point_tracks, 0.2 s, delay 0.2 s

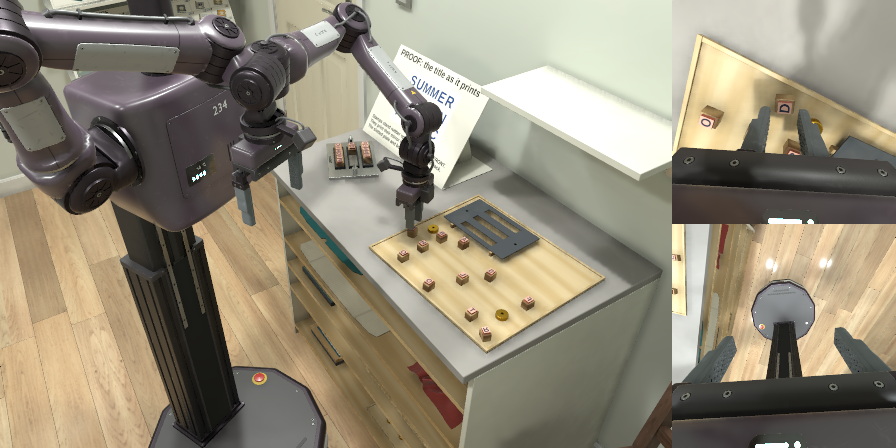R -104 -41 999, 4 79 62, -59 52 -62, 110. L 198 -9 1538, 5 79 62, 57 -53 63, 30. Base. Camera 1004, -4 -79 -62
0: (264.1, 134.2, 0.925)
1: (296.9, 179.3, 1.039)
2: (245.6, 218.1, 0.958)
10: (414.5, 180.3, 1.464)
11: (417.6, 214.3, 1.554)
12: (408.0, 224.6, 1.522)
base: (0.000, 0.000, 0.000)

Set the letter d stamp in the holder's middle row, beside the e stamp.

0: (264.2, 134.4, 0.925)
1: (297.1, 179.5, 1.039)
2: (245.8, 218.3, 0.958)
10: (414.3, 184.9, 1.473)
11: (417.4, 218.5, 1.563)
12: (407.7, 228.7, 1.531)
